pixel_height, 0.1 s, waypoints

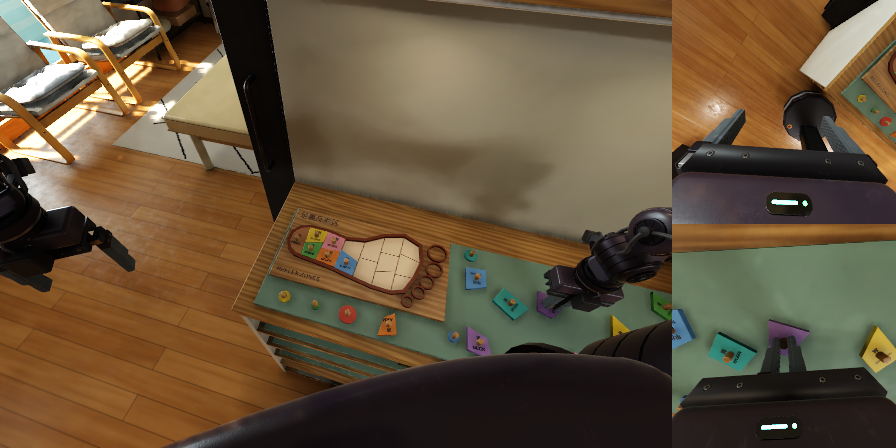R 480 647 245, 0 100 0, 97 0 -24, 10. L -385 423 210, 0 100 0, 96 0 29, 110. Base. Camera 679, 0 81 58, 100 0 0

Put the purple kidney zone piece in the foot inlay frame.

R556300047500500500490 L084272256500500500500 B500500500
